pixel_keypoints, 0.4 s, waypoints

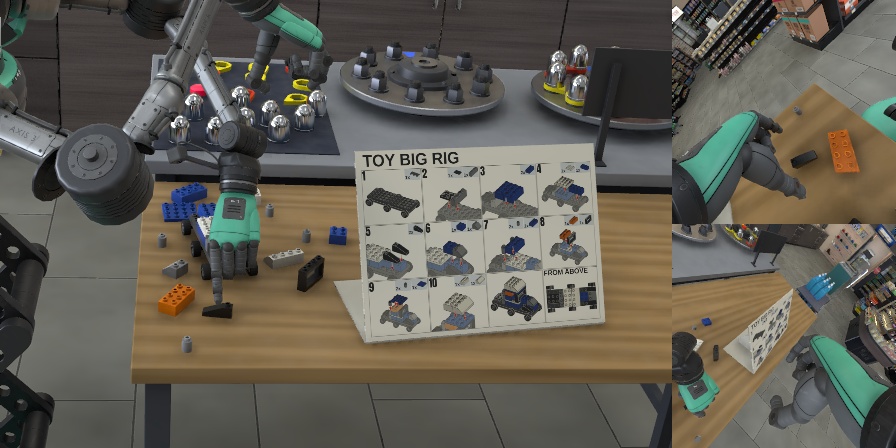R -66 -185 1554, -9 88 46, 91 -12 39, 36, tips 15 12 112, 15 82 114, 6 43 74, -10 40 66, -21 39 59. L -181 86 1768, -9 88 46, 0 -47 88, 61, tips 15 4 125, 15 -99 126, 6 -44 74, -10 -40 66, -22 -39 60. Base. Camera 969, 8 -89 -46

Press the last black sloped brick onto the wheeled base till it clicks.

R458175500432302499473297500t500500500i500500499m500500499r500500500l500500500 L389480500388559503383603497t500507498i501493498m500500500l500500499 B500500500
